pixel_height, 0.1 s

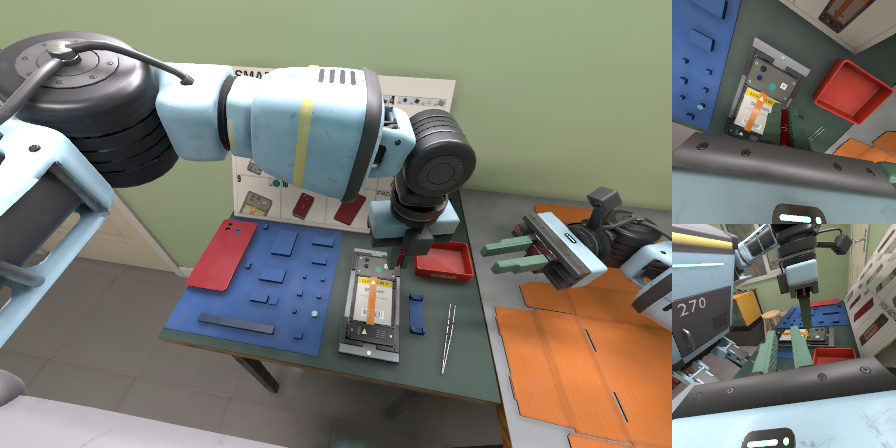R 239 327 220, -98 0 -18, -18 0 98, 20. L 103 370 244, -1 100 0, 100 1 9, 10. Base. Head 9 49. Camera 438, 0 75 66, 100 0 0

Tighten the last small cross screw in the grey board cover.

R496257111500500500500 L396261065500552499490 B500500500
